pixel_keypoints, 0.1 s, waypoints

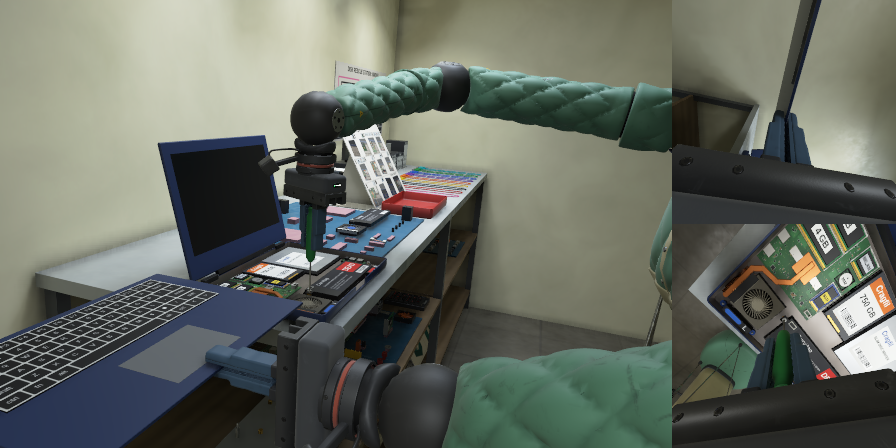R -42 30 878, -5 97 23, -67 -21 71, 17. L -113 136 501, -93 -13 35, 5 -97 -23, 3. Base. Camera 343, 6 -97 -23

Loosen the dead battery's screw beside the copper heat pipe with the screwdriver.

R478421500476525504474521496 L497748500386689501385714499 B500500500
